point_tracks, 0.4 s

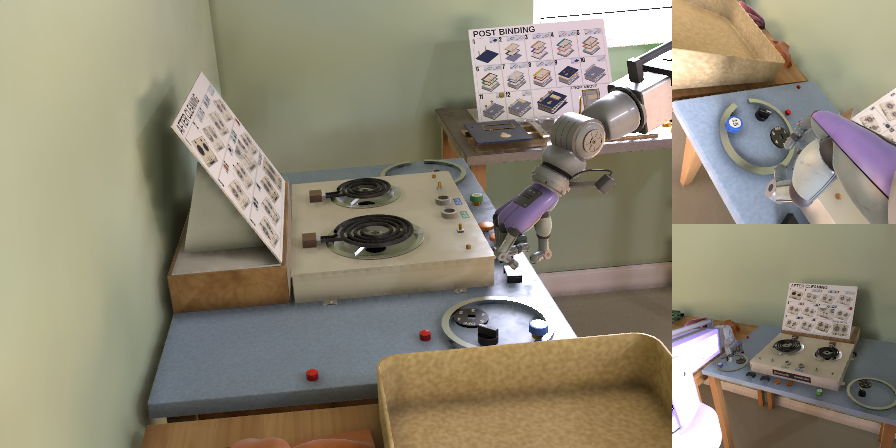R 307 71 1277, 6 92 39, -91 22 -36, 10, tips 17 27 104, 18 67 106, 6 36 86, -8 31 78, -18 32 70. Base. Camera 662, -8 -92 -39
0: (524.3, 198.4, 1.230)
1: (529.3, 264.2, 1.282)
2: (514.5, 268.4, 1.271)
3: (0.017, 0.027, 0.104)
4: (0.018, 0.067, 0.106)
5: (0.006, 0.036, 0.086)
6: (-0.008, 0.031, 0.078)
7: (-0.018, 0.032, 0.070)
base: (0.000, 0.000, 0.000)

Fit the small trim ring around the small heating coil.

0: (536.9, 224.1, 1.226)
1: (541.6, 289.0, 1.278)
2: (528.4, 293.5, 1.268)
4: (0.018, 0.066, 0.104)
6: (-0.009, 0.031, 0.078)
